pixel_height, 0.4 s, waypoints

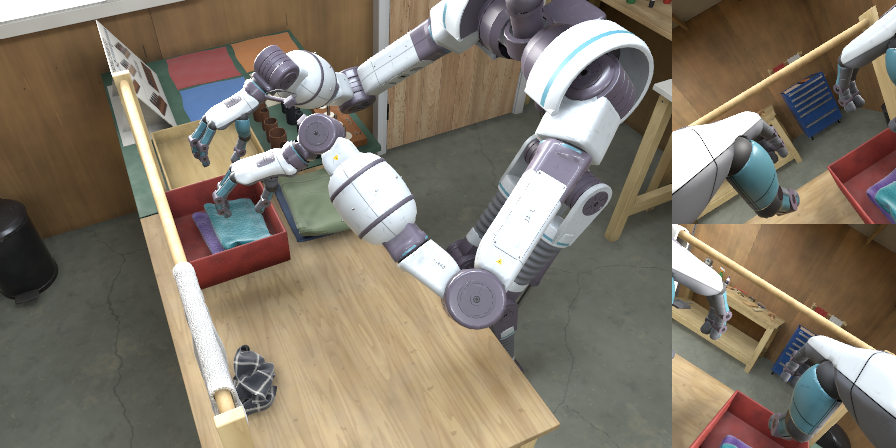R -317 896 1139, -27 94 -20, -84 -33 -43, 56, tips 21 20 153, 29 96 154, 5 96 155. L -243 900 969, -34 94 -5, 89 34 30, 56, tips 22 -20 153, 30 -96 154, 6 -96 154. Base. Camera 1221, -3 71 71, 100 4 0

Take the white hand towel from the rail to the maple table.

R238169368496501515501t500500500i500500500m500500500 L268232360491498516501t500500500i500500500m500500500 B500500500
